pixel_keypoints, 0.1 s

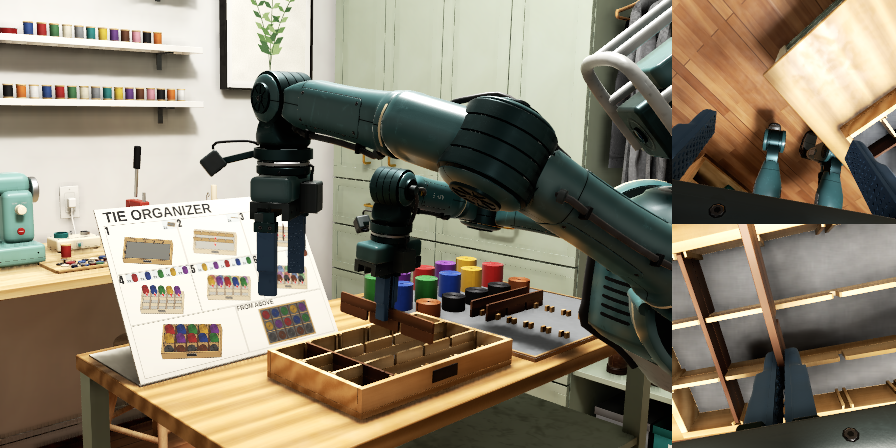R 81 145 1222, -5 98 20, 72 -10 69, 4. L -64 60 895, -2 99 16, 21 -15 97, 110. Base. Camera 443, 2 -99 -16

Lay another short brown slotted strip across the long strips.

R548537496539645498547642495 L447425500 B500500500
